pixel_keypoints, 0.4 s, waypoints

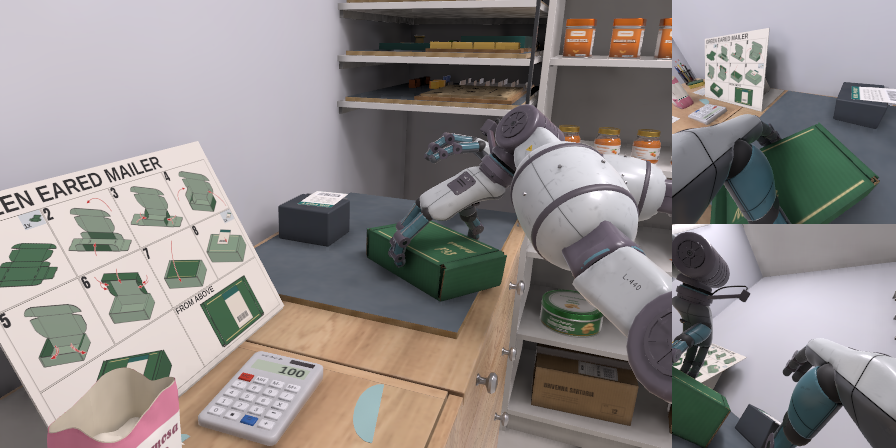R 235 -96 1210, -87 48 -10, -40 -82 -41, 111, tips 21 -14 152, 30 117 155, 6 118 155. L 178 39 1020, -8 76 64, 93 -18 33, 119, tips 22 26 144, 30 -134 150, 6 -135 151. Base. Camera 422, 1 -95 -31

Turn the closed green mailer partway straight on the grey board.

R696414468651480466639411476t500516502i500493500m500493500 L625457466657532451578543489t499495501i499508503m500502501
